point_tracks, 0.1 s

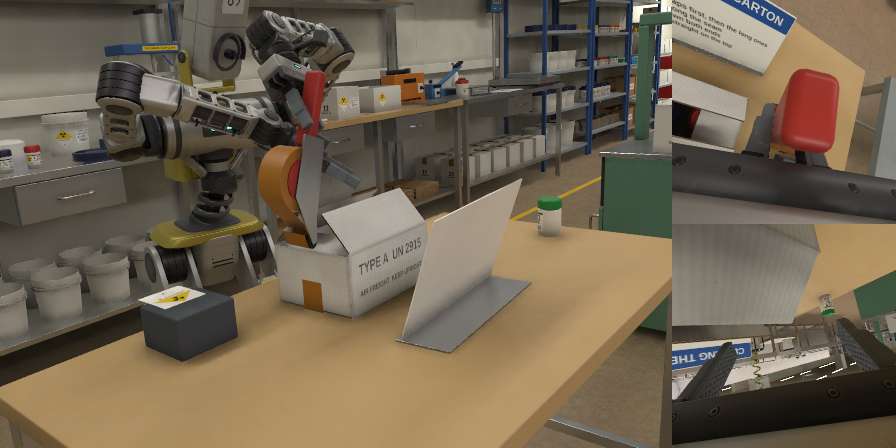R 30 -101 1363, 85 48 20, -9 -24 97, 110. L -42 -175 1107, 41 85 -33, -56 -6 -83, 22. Base. Camera 455, -7 -97 -24
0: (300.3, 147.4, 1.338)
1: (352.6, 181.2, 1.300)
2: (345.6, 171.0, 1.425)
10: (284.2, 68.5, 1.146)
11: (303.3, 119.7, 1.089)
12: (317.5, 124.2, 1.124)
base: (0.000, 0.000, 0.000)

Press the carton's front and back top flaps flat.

0: (300.4, 147.3, 1.339)
1: (352.6, 181.1, 1.301)
2: (345.6, 170.9, 1.426)
10: (266.1, 81.1, 1.154)
11: (290.5, 133.0, 1.107)
12: (298.7, 133.9, 1.123)
